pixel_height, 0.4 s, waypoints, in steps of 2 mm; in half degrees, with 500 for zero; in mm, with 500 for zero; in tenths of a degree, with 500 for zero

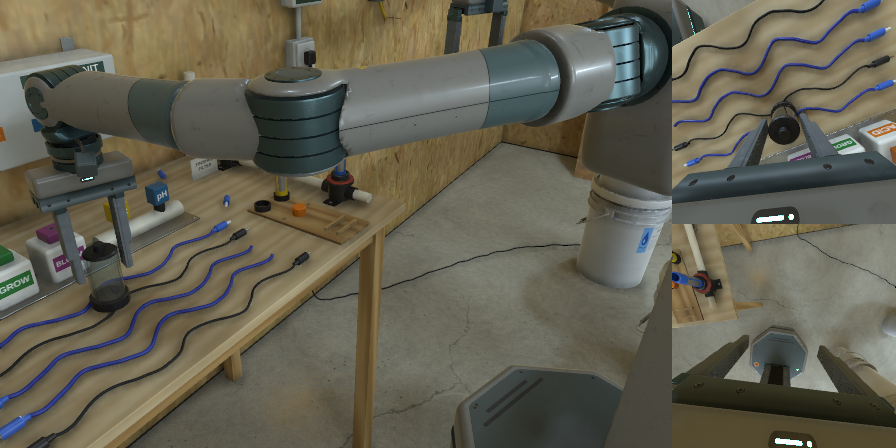R 293 257 1163, 0 100 0, 78 0 63, 128. L -348 448 680, 0 100 -1, -76 0 -65, 60. Base. Camera 1294, 1 48 88, 100 -1 0

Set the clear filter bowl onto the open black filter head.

R470070518500500500500 L100260427500500501479 B500500500
